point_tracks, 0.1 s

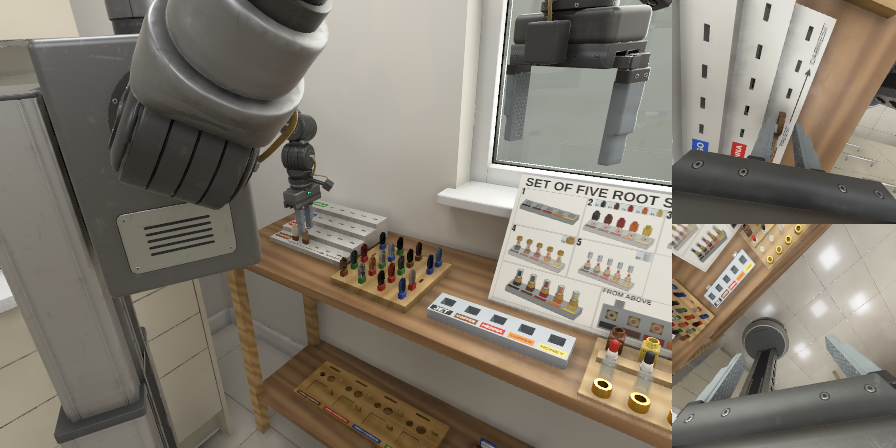R 232 -89 439, 6 91 41, 38 36 -85, 110. L -89 5 1230, 6 91 41, -59 37 -72, 25. Base. Camera 584, -6 -91 -41
0: (576.8, 10.1, 0.389)
1: (510.4, 127.9, 0.494)
2: (615.6, 151.4, 0.383)
10: (300.5, 186.1, 1.181)
11: (299.6, 227.6, 1.214)
12: (309.4, 221.9, 1.246)
base: (0.000, 0.000, 0.000)

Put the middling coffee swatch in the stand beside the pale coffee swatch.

0: (577.4, 10.2, 0.389)
1: (510.8, 128.0, 0.494)
2: (616.0, 151.7, 0.383)
10: (304.6, 182.6, 1.151)
11: (304.8, 225.5, 1.182)
12: (311.8, 219.4, 1.219)
